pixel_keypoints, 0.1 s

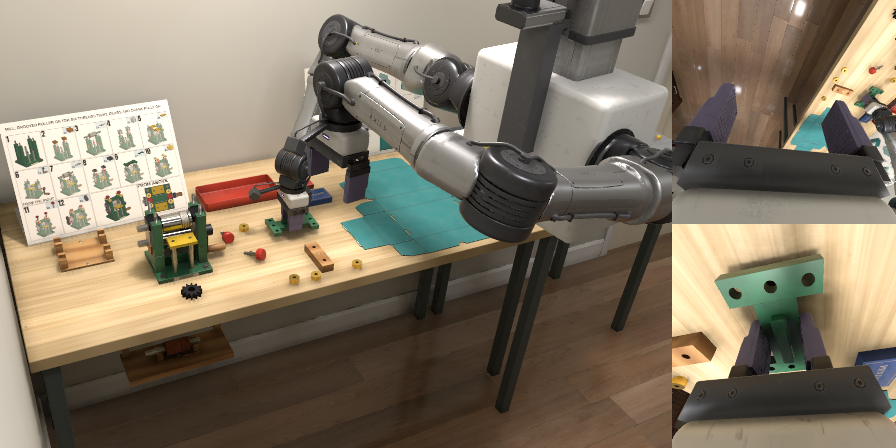R -117 -6 1875, -6 83 55, -42 -52 75, 34. L 0 -74 1189, -7 84 54, -57 -48 67, 94. Base. Camera 1043, 7 -84 -54

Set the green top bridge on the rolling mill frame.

R446420481448487483442474479 L504335500 B500500500
